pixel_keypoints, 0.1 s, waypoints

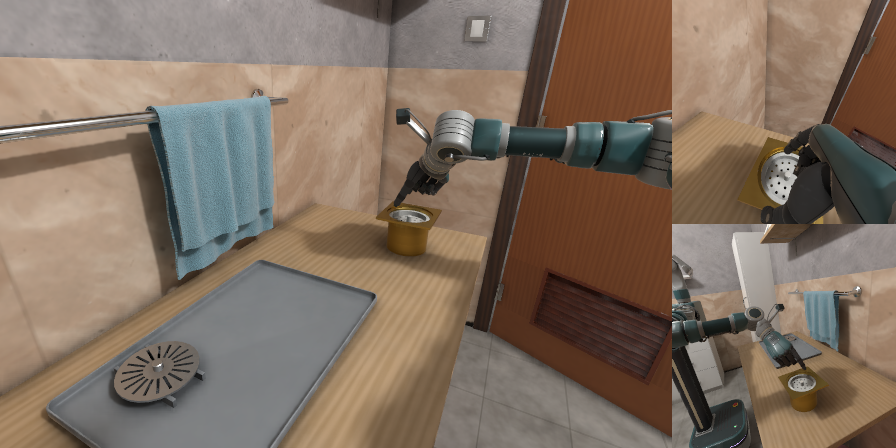R 159 -67 831, -44 69 58, 47 -37 80, 49, tips 15 4 124, 15 92 126, 7 43 74, -10 41 66, -21 39 59. Base. Camera 418, 2 -92 -40

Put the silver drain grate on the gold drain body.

R592396474555465474563452471t501507491i500496495m500500499r500500499l500500500 B500500500
